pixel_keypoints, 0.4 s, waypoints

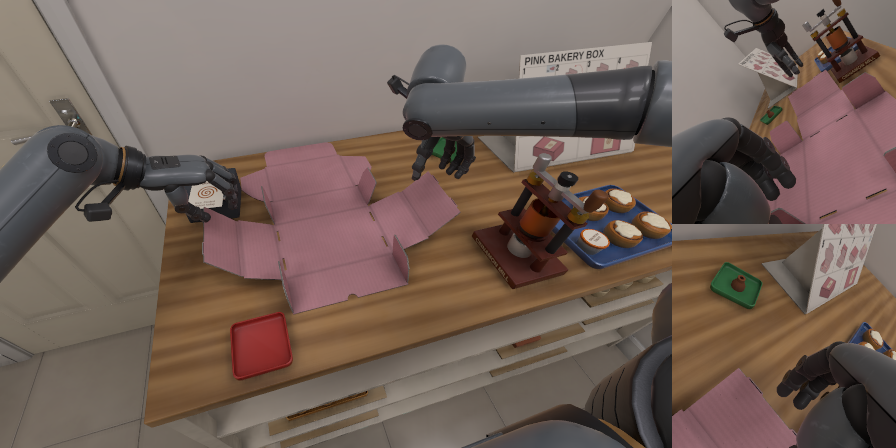R 204 -115 656, -14 73 67, 85 -26 47, 73, tips 17 2 124, 28 91 125, 6 91 124, -17 91 121. L -219 -30 574, 24 55 80, -84 53 -12, 36, tips 17 -21 124, 26 -73 125, 6 -73 124, -15 -74 121. Base. Head -17 47. Camera 1420, 0 -68 -73

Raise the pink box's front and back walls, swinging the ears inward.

R612332505579422503601409500t500511500i499491500m500489500r501489500 L361430474383501488408483487t500493499i500504500m500502500r500502500 B500500500 E500500
